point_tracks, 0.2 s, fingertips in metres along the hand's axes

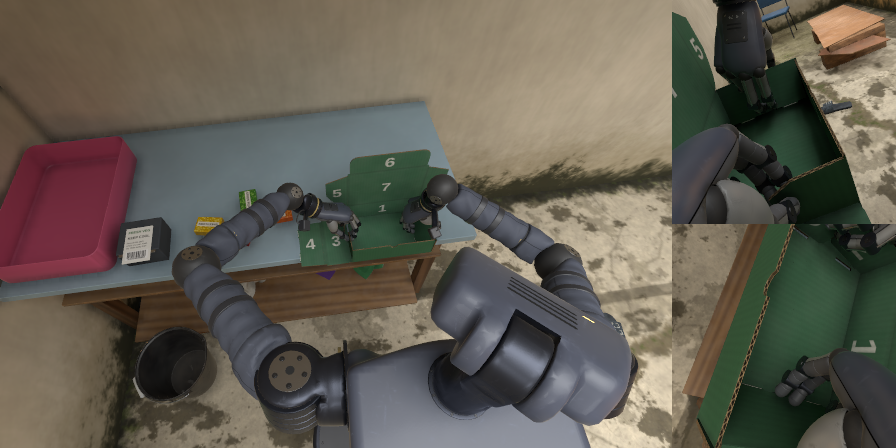R 260 9 1068, 50 38 78, -85 5 52, 63, tips 15 8 124, 24 85 126, 6 86 126, -10 41 66, -21 39 59. L 33 40 1063, 27 70 66, -95 32 5, 0, tips 17 -46 121, 21 -58 123, 3 -59 121, -10 -40 66, -20 -39 59. Base. Camera 972, -2 -52 -85
0: (409.4, 209.7, 0.975)
1: (437.3, 225.6, 1.046)
2: (409.8, 226.8, 1.090)
3 thumb: (0.015, 0.008, 0.124)
4 index: (0.024, 0.085, 0.126)
5 middle: (0.006, 0.086, 0.126)
6 ring: (-0.010, 0.041, 0.066)
7 little: (-0.021, 0.039, 0.059)
10: (335.2, 206.8, 0.983)
11: (343.0, 237.6, 1.064)
12: (349.5, 235.4, 1.063)
13 thumb: (0.017, -0.046, 0.121)
14 index: (0.021, -0.058, 0.123)
15 middle: (0.003, -0.059, 0.121)
16 ring: (-0.010, -0.040, 0.066)
17 little: (-0.020, -0.039, 0.059)
base: (0.000, 0.000, 0.000)

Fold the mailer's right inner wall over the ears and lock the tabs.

0: (404.6, 214.9, 0.987)
1: (437.3, 225.4, 1.050)
2: (411.5, 227.5, 1.101)
5 middle: (0.007, 0.085, 0.126)
10: (335.0, 208.4, 0.996)
11: (342.4, 239.7, 1.073)
12: (348.8, 237.6, 1.073)
13 thumb: (0.020, -0.070, 0.109)
14 index: (0.020, -0.043, 0.117)
15 middle: (0.005, -0.049, 0.117)
17 little: (-0.021, -0.039, 0.060)
